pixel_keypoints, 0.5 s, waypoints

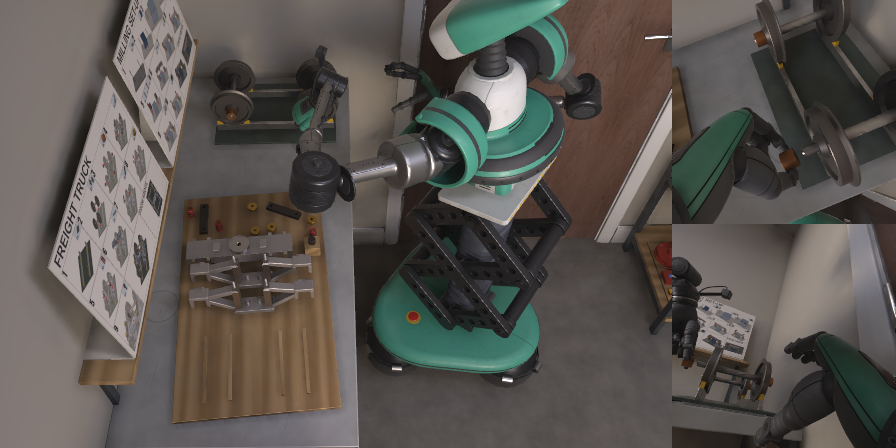R 159 -373 1860, -98 20 4, -18 -77 -61, 96, tips 15 -12 123, 21 106 124, 4 106 125, -13 107 122, -28 104 102. L -50 -269 1734, 32 24 92, 94 -23 -27, 11, tips 15 -29 124, 15 -65 125, 7 -45 63, -10 -43 56, -22 -42 51. Base. Camera 1299, -1 -61 -79

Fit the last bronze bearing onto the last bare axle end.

R597287500t500500500i500500500m500500500r500500500l500500500 L462312502484342502477345500t501492498i501508498m500500500r500500500l500500500 B500500500
